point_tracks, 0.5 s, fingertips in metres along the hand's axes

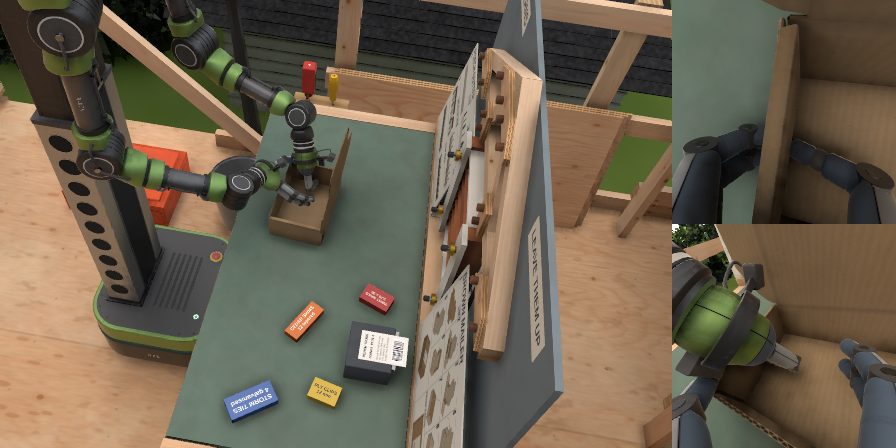R -96 -124 1812, 80 9 60, 23 87 -44, 125, tips 0 -74 143, 12 68 147, -12 68 147. L -55 -130 1902, 25 49 83, -20 87 -46, 6, tips 0 12 128, 12 -11 130, -12 -11 130. Base. Camera 1472, 6 -60 -80
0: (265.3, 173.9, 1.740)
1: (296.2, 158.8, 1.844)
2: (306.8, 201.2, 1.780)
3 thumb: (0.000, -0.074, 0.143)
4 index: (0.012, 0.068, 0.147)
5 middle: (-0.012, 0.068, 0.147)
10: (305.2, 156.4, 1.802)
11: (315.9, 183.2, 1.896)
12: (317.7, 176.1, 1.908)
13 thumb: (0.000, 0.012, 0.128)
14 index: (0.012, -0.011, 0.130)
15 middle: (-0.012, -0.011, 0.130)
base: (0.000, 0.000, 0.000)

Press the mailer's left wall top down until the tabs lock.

0: (264.3, 176.1, 1.750)
1: (295.6, 165.6, 1.854)
2: (304.9, 201.5, 1.790)
3 thumb: (0.000, -0.055, 0.149)
10: (305.4, 156.6, 1.802)
11: (316.3, 182.5, 1.897)
12: (317.7, 177.0, 1.907)
13 thumb: (0.000, 0.001, 0.121)
14 index: (0.012, -0.001, 0.125)
15 middle: (-0.012, -0.002, 0.126)
